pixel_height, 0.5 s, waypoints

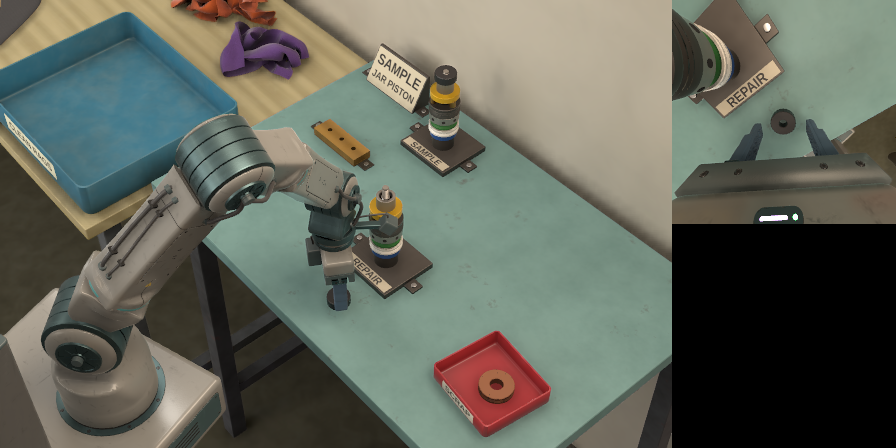R -50 1415 1184, 1 100 0, 14 0 -99, 62. Camera 1455, -3 73 68, 100 4 0

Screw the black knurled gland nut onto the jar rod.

R338295016500500500500
